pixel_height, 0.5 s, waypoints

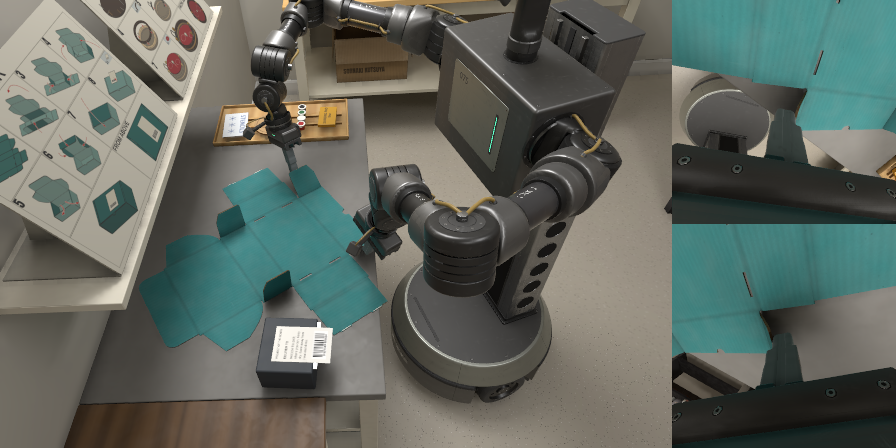R -168 881 1004, 18 94 -28, -53 33 78, 0. L 24 881 712, -19 94 27, -53 -33 78, 0. Base. Camera 943, -4 74 67, 100 6 0

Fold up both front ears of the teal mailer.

R306182057488500492500 L350230058512500508500 B500500500
